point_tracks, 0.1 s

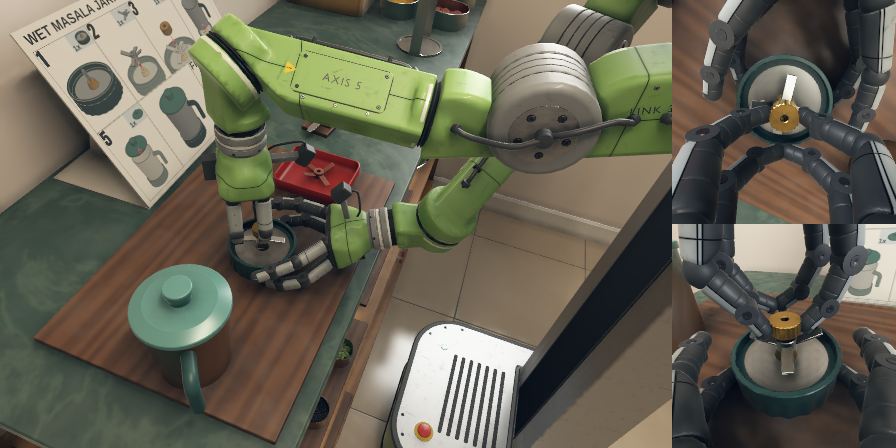R -98 31 703, -98 15 13, -1 -71 71, 126, tips 18 -73 147, 18 70 148, -18 56 145, -18 -51 146. L -123 8 676, -7 69 72, 24 71 -66, 19, tips 18 17 146, 18 -17 146, -18 -5 142, -18 5 142. Base. Camera 568, 7 -70 -71
0: (348.9, 232.5, 0.687)
1: (264.1, 283.7, 0.651)
2: (272.7, 210.1, 0.755)
3: (0.018, -0.073, 0.147)
4: (0.018, 0.070, 0.148)
5: (-0.018, 0.056, 0.145)
6: (-0.018, -0.051, 0.146)
10: (242.4, 161.9, 0.590)
11: (249.6, 238.6, 0.663)
12: (246.4, 218.9, 0.688)
13: (0.018, 0.017, 0.146)
14: (0.018, -0.017, 0.146)
15: (-0.018, -0.005, 0.142)
16: (-0.018, 0.005, 0.142)
base: (0.000, 0.000, 0.000)

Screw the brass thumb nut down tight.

0: (349.5, 234.3, 0.693)
1: (265.7, 285.7, 0.658)
2: (273.9, 212.2, 0.761)
3: (0.018, -0.073, 0.148)
5: (-0.018, 0.031, 0.145)
6: (-0.018, -0.028, 0.145)
10: (242.8, 157.1, 0.596)
11: (245.2, 229.3, 0.674)
12: (252.1, 218.2, 0.690)
13: (0.018, -0.001, 0.139)
14: (0.018, 0.008, 0.135)
15: (-0.018, 0.006, 0.137)
16: (-0.018, -0.007, 0.136)
